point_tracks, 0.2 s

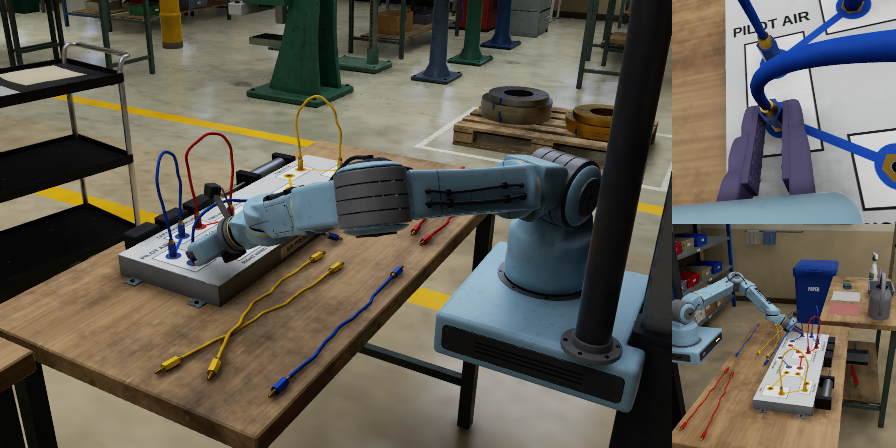R -262 48 1362, -75 29 59, 49 -36 79, 14. Base. Camera 685, 1 -91 -42
0: (240.3, 230.1, 1.291)
1: (192.4, 251.6, 1.349)
2: (203.8, 244.6, 1.376)
base: (0.000, 0.000, 0.000)

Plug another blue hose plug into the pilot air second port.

0: (240.1, 232.6, 1.294)
1: (195.0, 252.8, 1.358)
2: (201.8, 248.6, 1.374)
